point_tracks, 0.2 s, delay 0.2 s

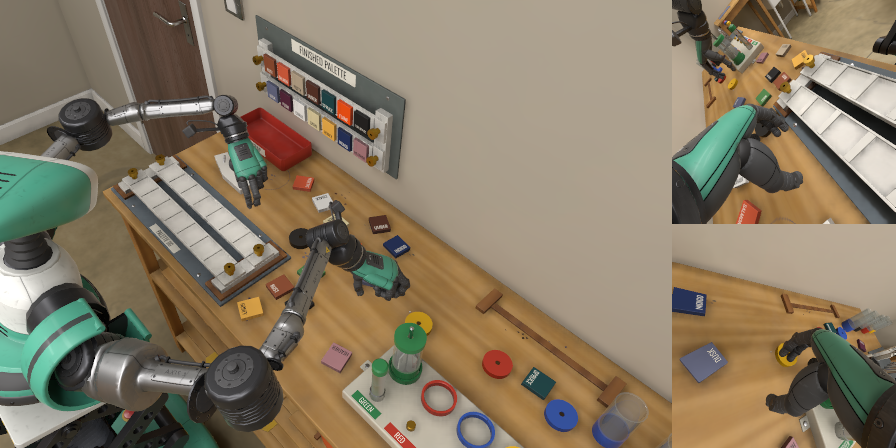R 90 142 1169, 1 68 73, 100 -2 1, 58, tips 15 10 124, 24 83 125, 7 84 125, -10 40 66, -22 39 59. L -225 -77 1377, 1 68 73, -47 -64 61, 63, tips 15 -8 124, 23 -86 125, 7 -86 125, -10 -40 66, -21 -39 60. Base. Camera 1042, -1 -68 -73
0: (380.0, 253.6, 1.081)
1: (358.6, 289.8, 1.168)
2: (395.2, 289.1, 1.169)
3: (0.015, 0.010, 0.124)
4: (0.024, 0.083, 0.125)
5: (0.007, 0.084, 0.125)
6: (-0.010, 0.040, 0.066)
7: (-0.022, 0.039, 0.059)
10: (239.2, 155.5, 1.290)
11: (239.7, 182.4, 1.402)
12: (251.8, 202.5, 1.352)
13: (0.015, -0.008, 0.124)
14: (0.023, -0.086, 0.125)
15: (0.007, -0.086, 0.125)
16: (-0.010, -0.040, 0.066)
17: (-0.021, -0.039, 0.060)
base: (0.000, 0.000, 0.000)

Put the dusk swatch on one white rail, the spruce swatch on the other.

0: (380.5, 254.2, 1.080)
1: (358.9, 290.4, 1.168)
2: (395.7, 289.6, 1.169)
3: (0.015, 0.011, 0.124)
5: (0.006, 0.084, 0.125)
6: (-0.010, 0.041, 0.065)
7: (-0.021, 0.039, 0.060)
10: (239.5, 155.8, 1.289)
11: (240.0, 182.7, 1.402)
12: (252.1, 202.8, 1.352)
16: (-0.010, -0.041, 0.066)
17: (-0.022, -0.039, 0.060)
base: (0.028, -0.109, 0.000)
